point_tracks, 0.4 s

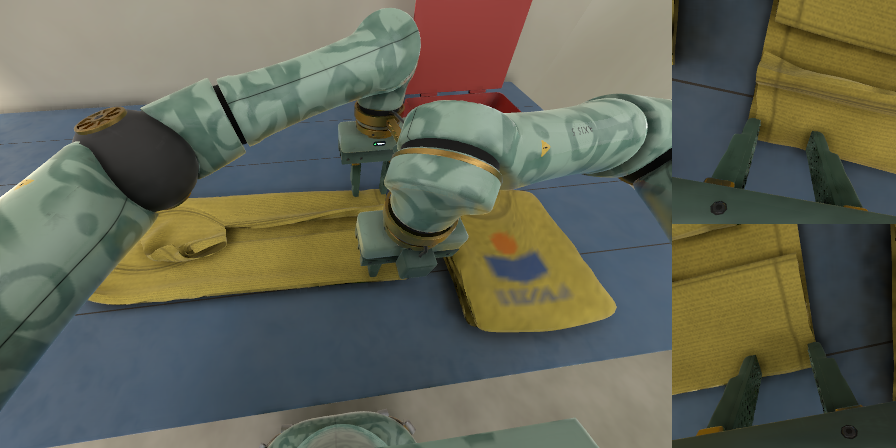R 81 62 362, -1 52 86, 99 -10 7, 42. L 62 -68 456, 1 64 77, -99 10 -6, 41. Base. Head -7 54. Camera 353, 0 -58 -81
0: (411.7, 223.3, 0.259)
1: (368.9, 267.4, 0.360)
2: (409.6, 262.8, 0.364)
10: (375.9, 125.6, 0.364)
11: (352.1, 188.0, 0.454)
12: (384.6, 185.1, 0.458)
base: (0.000, 0.000, 0.000)
head: (-0.120, 0.949)

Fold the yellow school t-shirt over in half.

0: (410.6, 226.0, 0.263)
1: (371.8, 268.5, 0.364)
2: (405.7, 264.6, 0.368)
10: (375.5, 129.2, 0.368)
11: (354.7, 190.1, 0.458)
12: (381.6, 187.7, 0.461)
head: (-0.119, 0.946)
